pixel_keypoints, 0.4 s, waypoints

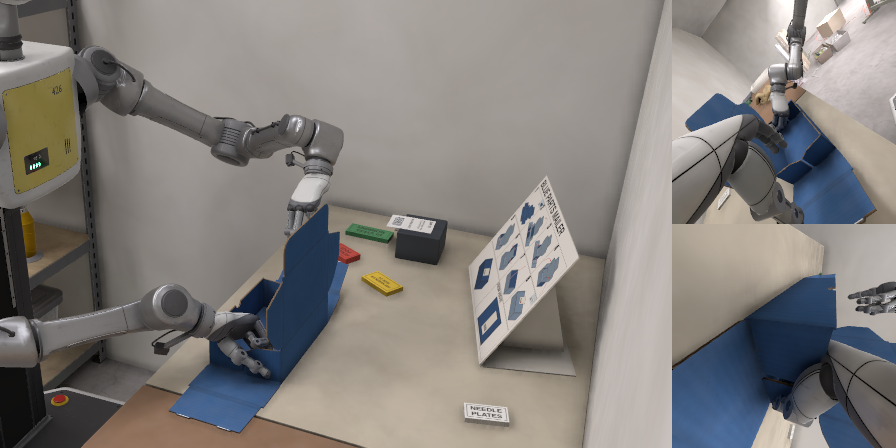R -130 275 1492, 68 73 -8, 42 -30 86, 0, tips 17 39 133, 22 52 133, 6 52 133, -11 46 60. L -67 39 1715, 7 96 27, 37 -28 89, 84, tips 10 -1 134, 26 -100 135, 7 -101 135, -11 -43 71. Base. Camera 1696, 5 -90 -43

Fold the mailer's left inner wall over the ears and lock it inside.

R389651501428725502433718501t504537481i499486493m499484491r500499501 L484431550488504537476513554t503484500i500518500m500518500r500500500 B500500500
